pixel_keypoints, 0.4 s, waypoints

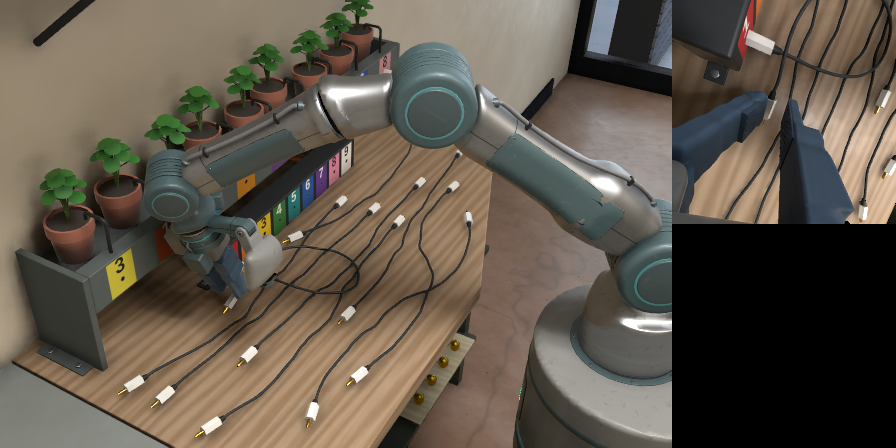R -158 100 1296, 27 62 74, 88 14 -45, 20. Base. Camera 886, 1 -81 -58

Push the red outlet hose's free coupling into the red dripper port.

R380540505396600506415611506
